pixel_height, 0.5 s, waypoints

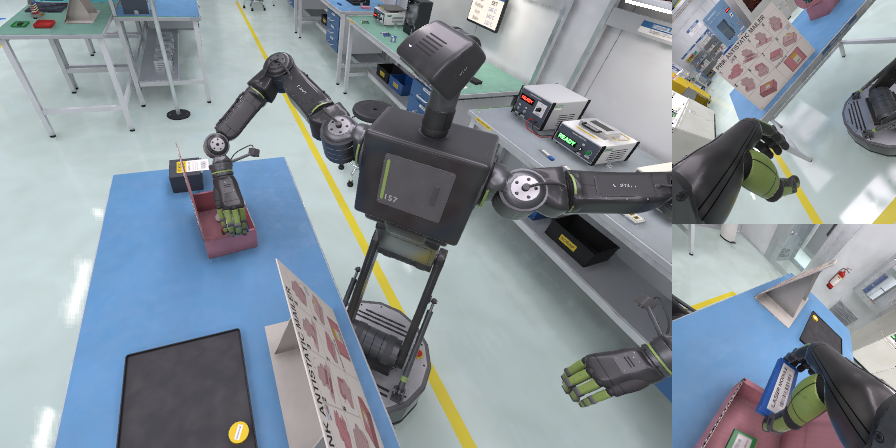R -239 723 781, 0 100 -1, 41 -1 -91, 86, tips 15 -2 125, 21 99 126, 4 98 125, -12 98 122, -28 95 107. L 563 695 311, -1 100 -1, 100 1 5, 40, tips 15 -19 125, 21 -74 125, 4 -75 125, -12 -75 121, -28 -77 109. Base. Camera 855, 5 67 74, 100 -8 0

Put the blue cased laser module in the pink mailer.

R225203114501500500486t499517501i499495501m500491500r500497500l500500500 L581383160500500500499t500500500i500501500r500500500l500500500
